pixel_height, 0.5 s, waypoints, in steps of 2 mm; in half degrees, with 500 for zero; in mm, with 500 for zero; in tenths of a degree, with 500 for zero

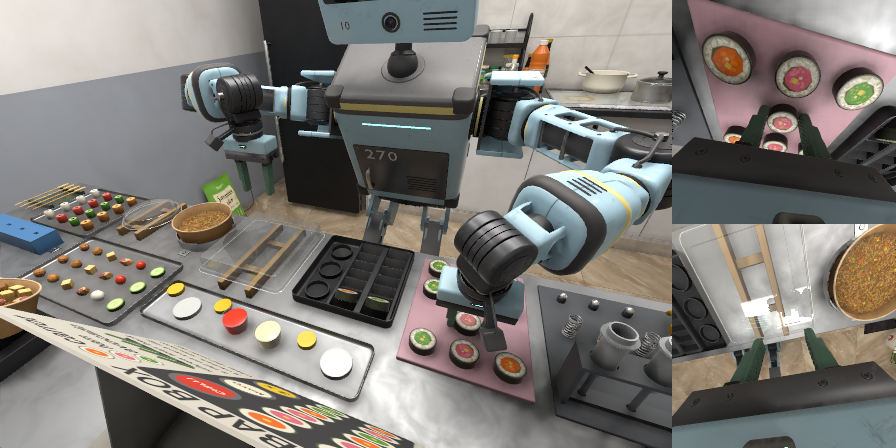R -198 320 670, 0 100 -1, -92 0 40, 56. L 204 444 361, 10 96 24, -92 0 39, 43. Base. Camera 1273, -3 54 84, 100 5 0

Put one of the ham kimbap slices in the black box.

R257186477 L459307430495500502497 B500500500
